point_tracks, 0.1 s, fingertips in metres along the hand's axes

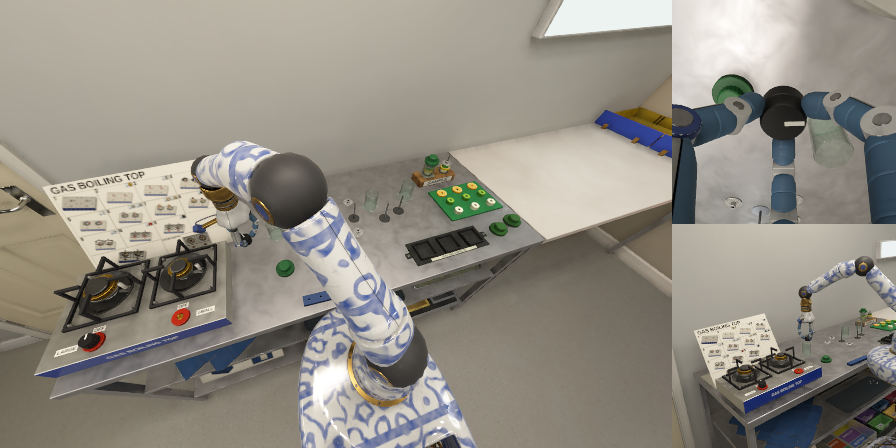R -285 41 703, 0 64 77, -17 -76 63, 28, tips 0 -23 146, 20 11 146, -18 10 146. Base. Camera 1596, 0 -64 -77
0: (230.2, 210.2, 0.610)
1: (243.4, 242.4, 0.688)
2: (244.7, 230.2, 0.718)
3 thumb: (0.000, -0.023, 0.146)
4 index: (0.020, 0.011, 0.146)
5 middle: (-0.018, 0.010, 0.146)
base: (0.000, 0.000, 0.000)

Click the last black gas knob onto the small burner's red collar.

0: (212.0, 220.4, 0.577)
1: (227.9, 251.0, 0.659)
2: (230.3, 241.7, 0.680)
3 thumb: (0.000, -0.016, 0.143)
4 index: (0.009, 0.005, 0.141)
5 middle: (-0.008, 0.004, 0.141)
